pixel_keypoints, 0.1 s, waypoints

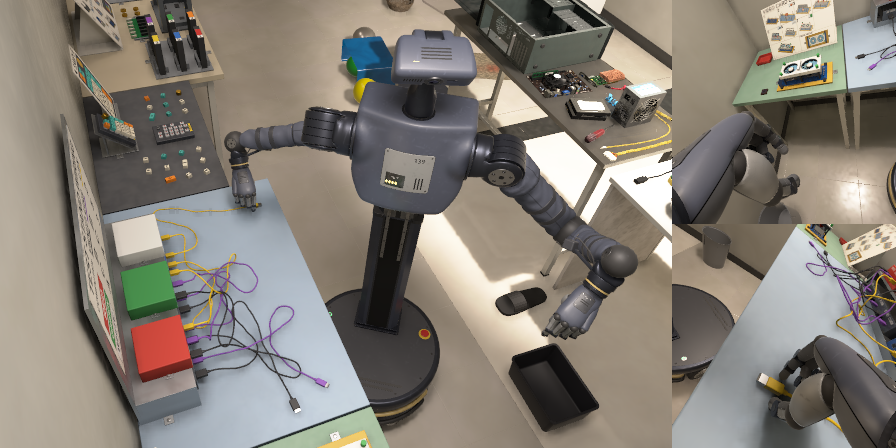R -288 -67 1949, 1 66 75, 24 73 -64, 14, tips 15 26 124, 15 67 125, 6 44 74, -10 40 66, -21 39 60. L 507 242 1348, -21 57 80, 61 -56 56, 16, tips 15 -25 124, 15 -70 125, 6 -43 74, -10 -40 66, -21 -39 60. Base. Camera 1423, 5 -67 -74

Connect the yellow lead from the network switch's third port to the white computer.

R411433501415466499417474503t500507500i500493500m500500500r500500500l499500499 L738616500714641502707659499t500500500i500500500m500500500r500500500l500500500 B500500501
